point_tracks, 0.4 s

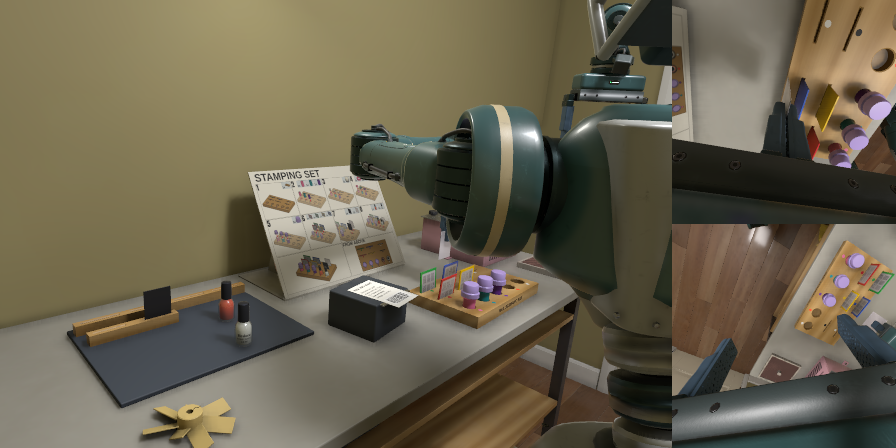R 497 -157 879, -5 97 24, -99 -7 8, 110. L 266 28 1110, -5 97 24, 71 20 -67, 0. Base. Camera 414, 5 -97 -24
0: (608.2, 74.6, 0.850)
1: (631.7, 142.4, 0.874)
2: (560.9, 138.7, 0.884)
10: (451.1, 185.5, 1.082)
11: (449.3, 235.7, 1.103)
12: (441.9, 233.9, 1.117)
base: (0.000, 0.000, 0.000)

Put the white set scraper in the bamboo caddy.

0: (608.2, 74.5, 0.849)
1: (631.7, 142.4, 0.874)
2: (560.9, 138.6, 0.883)
10: (477.4, 194.2, 1.127)
11: (475.3, 242.2, 1.150)
12: (468.0, 240.4, 1.163)
